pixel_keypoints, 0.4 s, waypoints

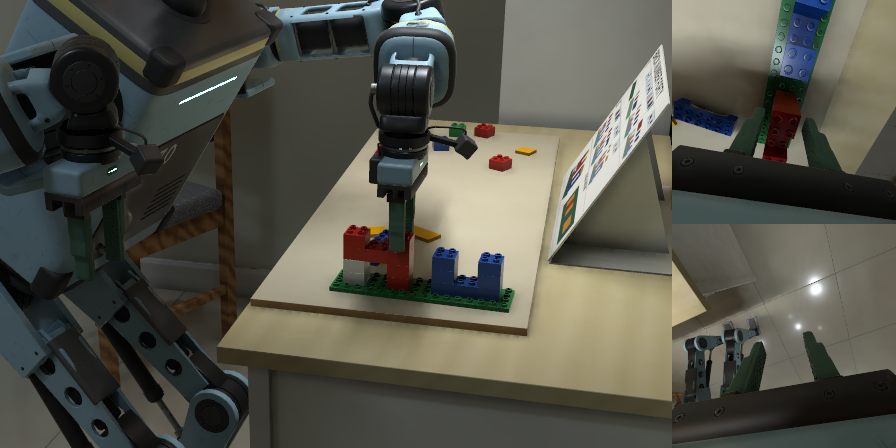R -260 39 1183, -1 93 37, -39 34 -86, 46. L 92 16 1506, 0 93 36, -28 35 -89, 46. Base. Camera 1436, 0 -93 -36

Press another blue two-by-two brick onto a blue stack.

R257396500 L566362504560496503570473503 B500500500
